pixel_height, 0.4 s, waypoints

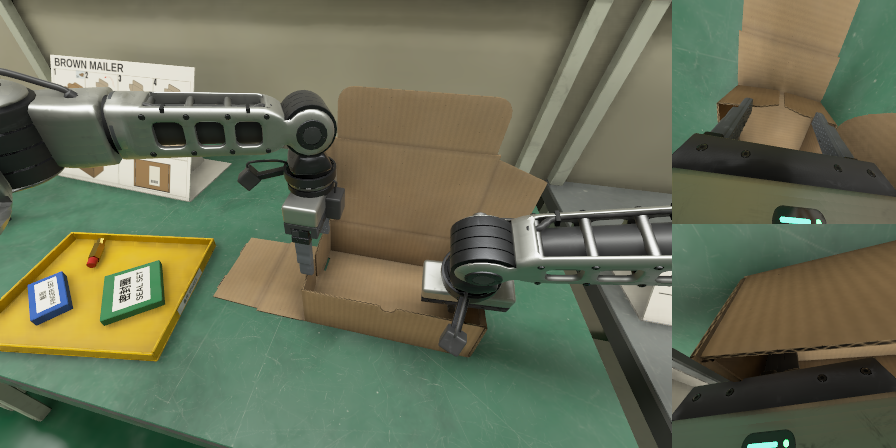R 195 425 284, 20 93 30, -96 12 24, 0. L -33 354 350, 1 100 1, 24 -1 97, 84. Base. Head 11 41. Camera 443, 0 66 75, 100 0 0

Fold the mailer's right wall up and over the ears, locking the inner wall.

R452309002501500501500 L315250079499500501501 B500500500
